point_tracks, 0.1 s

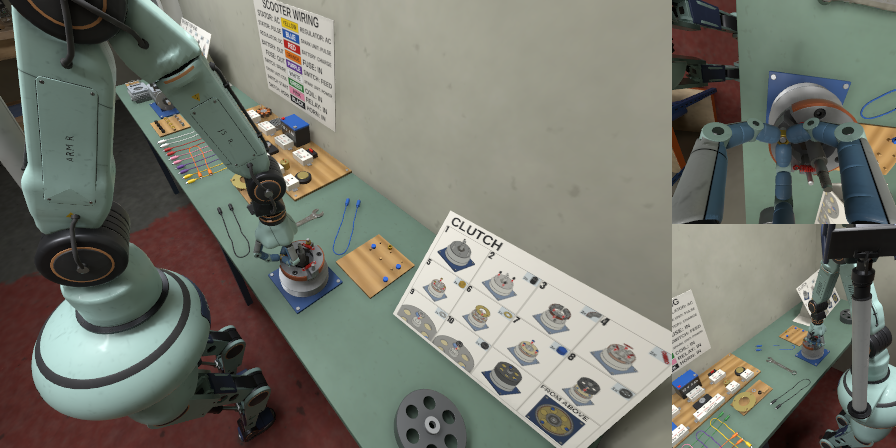R -133 87 779, 2 69 73, 96 -20 17, 9, tips 0 -13 132, 11 5 132, -11 6 132. Base. Camera 736, -2 -68 -73
0: (274.1, 224.9, 0.691)
1: (276.0, 258.8, 0.776)
2: (287.5, 256.2, 0.781)
3: (0.000, -0.013, 0.132)
4: (0.011, 0.005, 0.132)
5: (-0.011, 0.006, 0.132)
base: (0.000, 0.000, 0.000)

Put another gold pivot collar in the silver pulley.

0: (274.2, 224.9, 0.691)
1: (275.2, 259.0, 0.776)
2: (288.3, 256.1, 0.781)
3: (0.000, -0.016, 0.132)
4: (0.013, 0.007, 0.132)
5: (-0.014, 0.007, 0.132)
